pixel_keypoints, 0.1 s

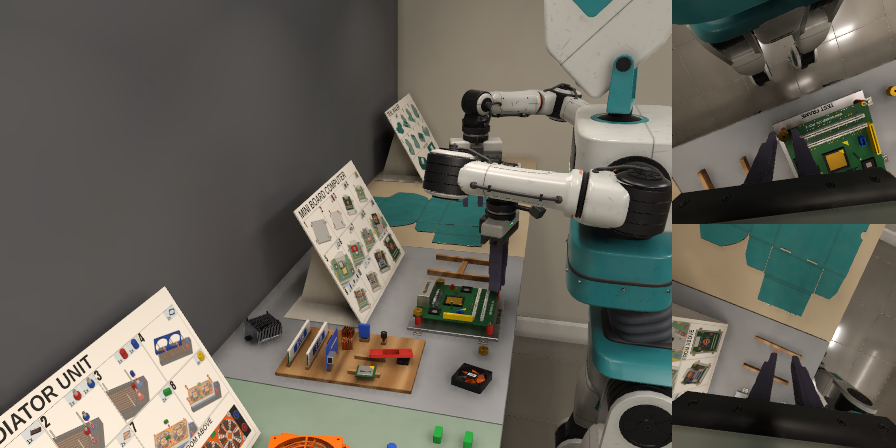R 360 -60 1676, 3 93 36, 100 0 -10, 26. L 375 137 1484, 3 93 35, -52 32 -79, 27. Base. Camera 722, -3 -93 -36

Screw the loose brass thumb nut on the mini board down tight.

R637399500628465500643465500 L662515500660593498657579502 B500500500
